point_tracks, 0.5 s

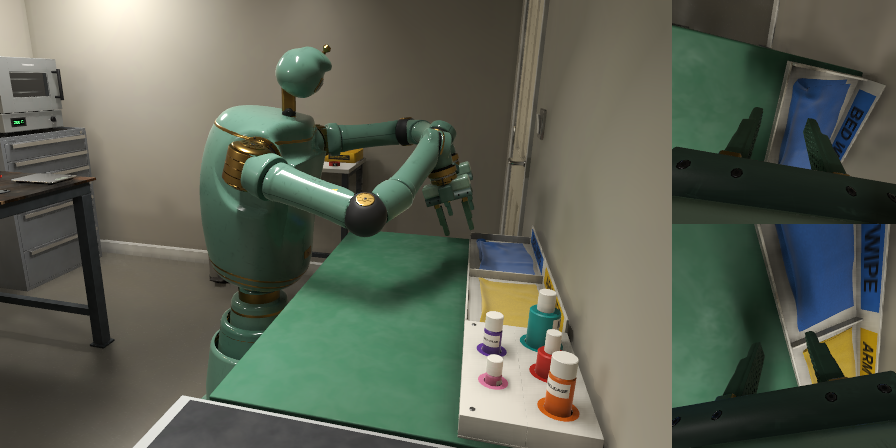R 301 9 1221, 32 93 16, 91 -25 -34, 49. L 352 -44 1399, 32 93 18, 91 -25 -33, 49. Base. Camera 1316, 1 -96 -28
0: (443.7, 180.3, 1.201)
1: (443.8, 229.9, 1.233)
2: (471.5, 223.0, 1.209)
10: (447.6, 166.9, 1.377)
11: (472.0, 204.0, 1.387)
12: (447.7, 210.5, 1.410)
base: (0.000, 0.000, 0.000)

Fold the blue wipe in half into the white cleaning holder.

0: (425.6, 154.5, 1.197)
1: (410.8, 203.5, 1.239)
2: (446.0, 202.3, 1.214)
10: (431.8, 144.7, 1.372)
11: (449.6, 186.5, 1.390)
12: (418.8, 188.0, 1.414)
